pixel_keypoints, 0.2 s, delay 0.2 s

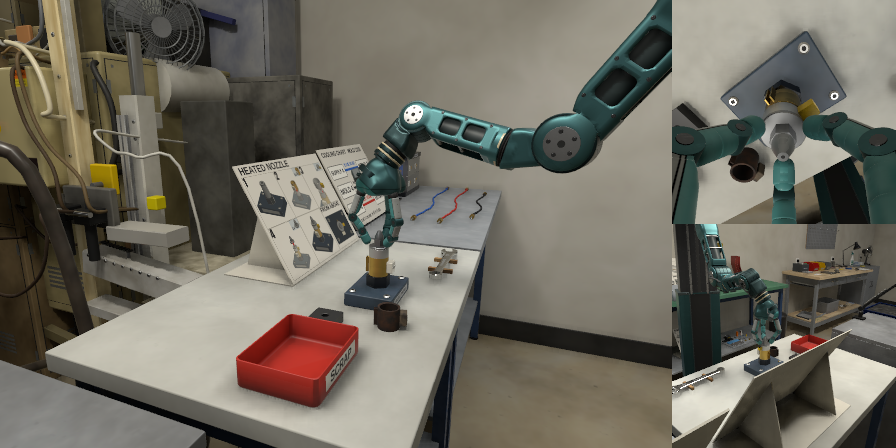R 90 27 890, 0 97 23, 100 0 1, 35, tips 0 -26 152, 22 13 153, -22 13 152. Base. Camera 369, 0 -97 -24

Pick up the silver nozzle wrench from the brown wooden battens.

R557403498532485509569490508t500489500i510506500m490506500 B500500500
